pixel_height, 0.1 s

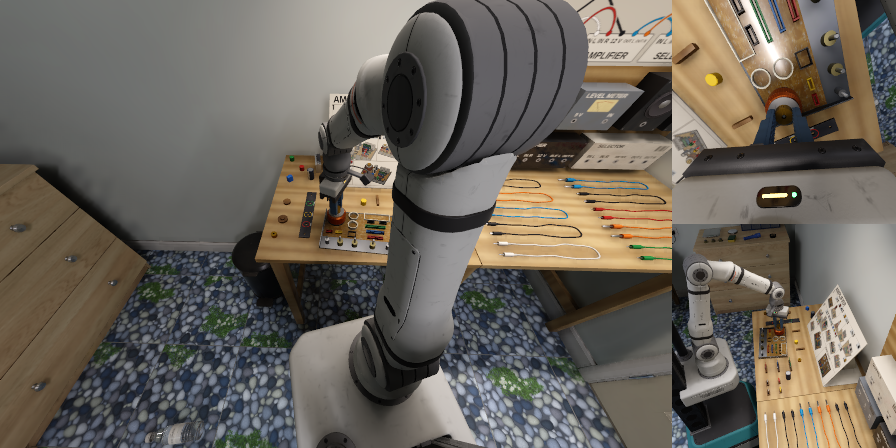R 1 487 474, 0 100 0, -43 0 -90, 23. Base. Head -14 50. Camera 552, 0 77 64, 100 0 0

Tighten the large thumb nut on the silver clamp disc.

R335206066500549500495 B500500500
